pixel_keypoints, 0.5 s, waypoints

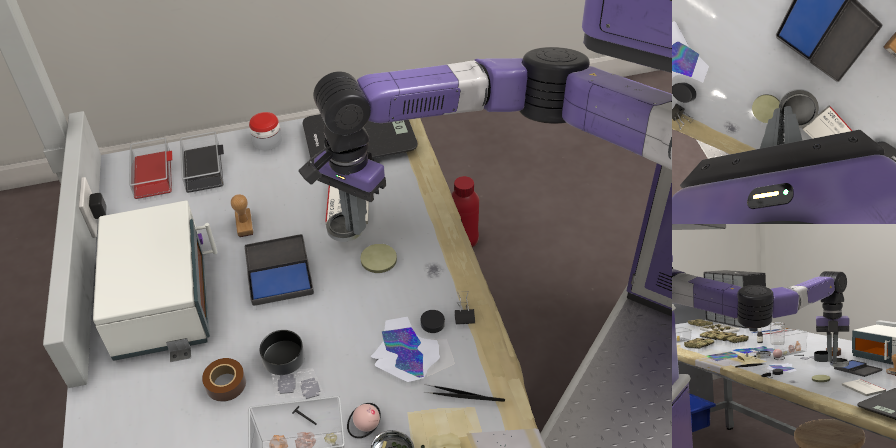R 34 0 1417, 10 70 71, -81 -35 46, 5. Camera 1080, -10 -70 -71

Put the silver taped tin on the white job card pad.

R515364556524442554516437552
